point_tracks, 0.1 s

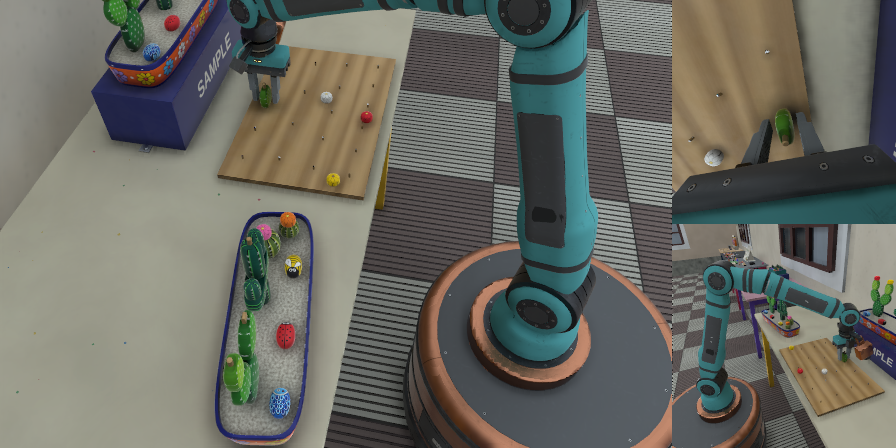R -155 -284 1235, 0 62 78, -98 -16 13, 35. Camera 1583, 0 -62 -78
0: (259.4, 47.8, 1.142)
1: (276.9, 96.5, 1.232)
2: (253.2, 93.2, 1.239)

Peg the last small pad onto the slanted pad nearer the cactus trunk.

0: (259.1, 47.7, 1.141)
1: (269.1, 95.3, 1.234)
2: (260.4, 94.1, 1.236)
